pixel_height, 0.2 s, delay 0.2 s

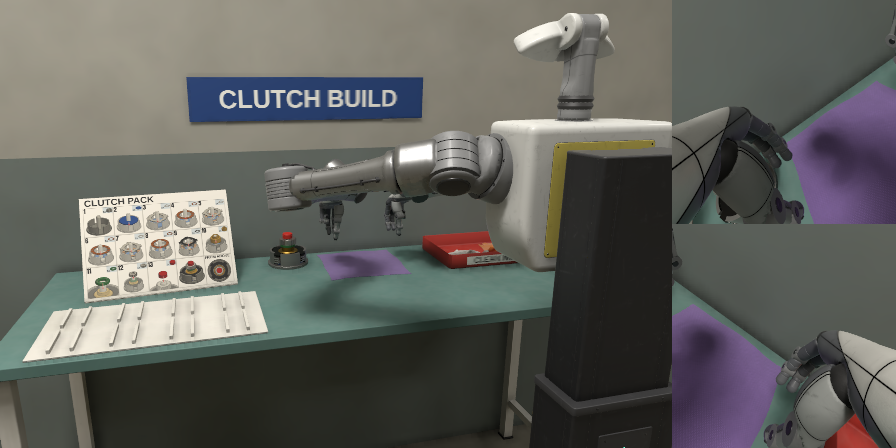R 192 442 1661, 0 100 0, -24 0 97, 47, tips 13 19 134, 25 82 135, 7 82 135, -11 44 72. L -8 441 1611, 0 100 0, 24 0 -97, 47, tips 13 -19 134, 25 -82 135, 7 -83 135, -11 -44 71. Base. Camera 564, 0 25 97, 100 0 0

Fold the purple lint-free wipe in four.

R392233100500500500499t500500500i500500500m500500500r500500500 L332237100500501500501t500500500i500500500m500500500r500500499 B500500500
